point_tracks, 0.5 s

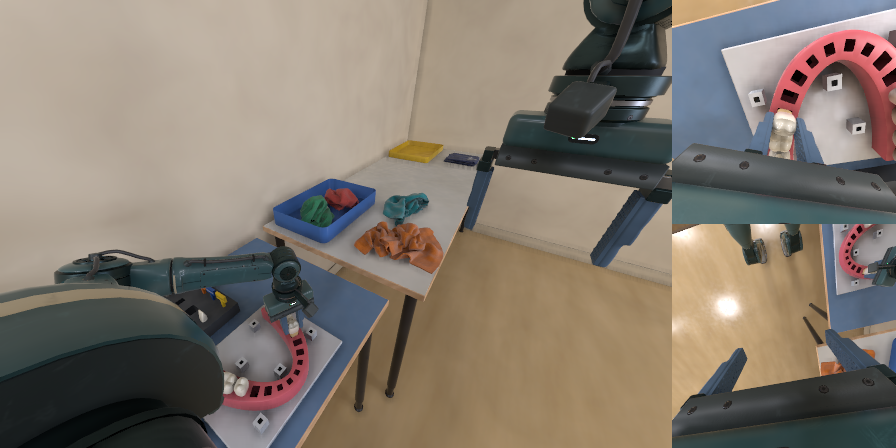R 219 10 275, 0 85 52, -82 -30 49, 110. L -113 266 643, 0 86 52, -85 27 -45, 29. Base. Camera 645, 0 -85 -52
0: (587.1, 116.4, 0.213)
1: (609.1, 252.8, 0.243)
2: (467.2, 215.4, 0.307)
10: (287.2, 291.9, 0.582)
11: (282.9, 328.8, 0.632)
12: (300.3, 320.3, 0.654)
base: (0.000, 0.000, 0.000)

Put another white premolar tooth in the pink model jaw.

0: (587.3, 116.4, 0.213)
1: (609.2, 252.8, 0.243)
2: (467.3, 215.4, 0.307)
10: (287.9, 297.4, 0.591)
11: (284.3, 333.0, 0.642)
12: (300.0, 325.1, 0.663)
